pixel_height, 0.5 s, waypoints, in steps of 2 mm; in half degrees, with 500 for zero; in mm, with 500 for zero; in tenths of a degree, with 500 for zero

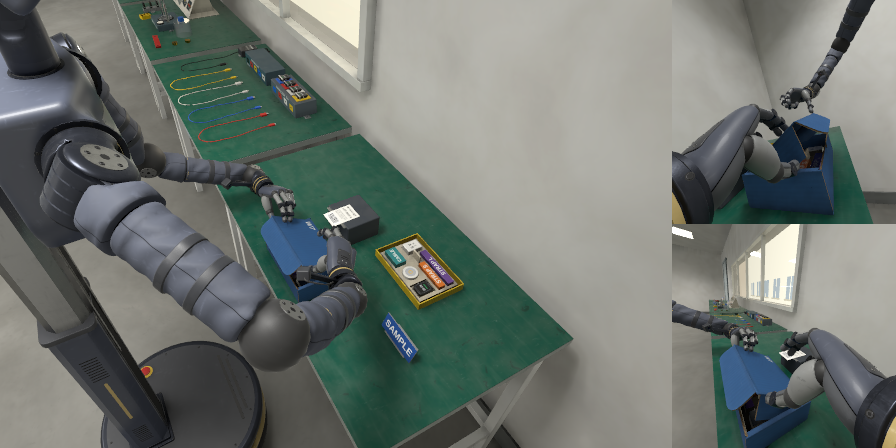R -39 787 721, -46 67 58, 31 -49 82, 72, tips 15 4 125, 24 91 126, 6 90 125, -9 40 66, -21 39 59. L -149 856 896, 32 51 -80, -53 80 30, 50, tips 16 -16 124, 23 -81 125, 7 -81 126, -9 -41 64, -21 -39 58. Base. Camera 1753, 0 69 72, 100 -1 0

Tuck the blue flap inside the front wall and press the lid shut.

R302227503460542498522t500488500i500511500m500511500r500500500l500500500 L281222447500500500511t495511500i500500500m500500500r500500499l500500500 B500500500
